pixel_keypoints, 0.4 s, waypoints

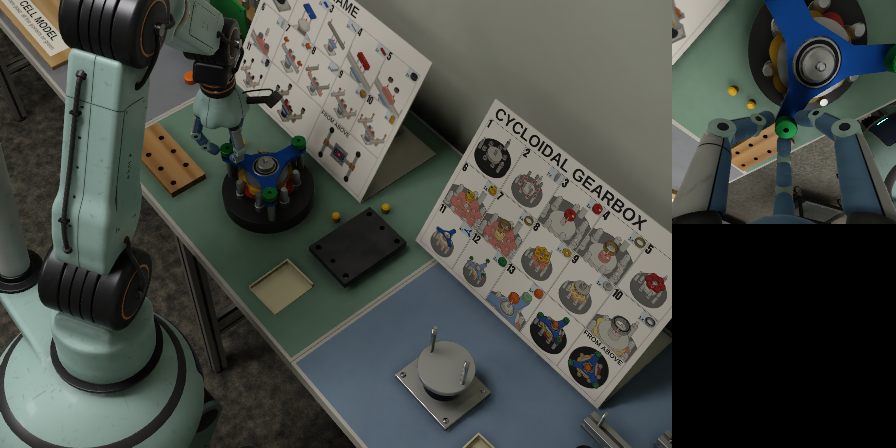R -194 -138 1536, 0 59 80, -45 72 -53, 29, tips 0 -21 146, 20 12 146, -19 11 147. Base. Camera 1265, 0 -59 -81

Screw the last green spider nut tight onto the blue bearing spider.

R384313500395377496388392504t500509499i496497499m506496498 B500500500
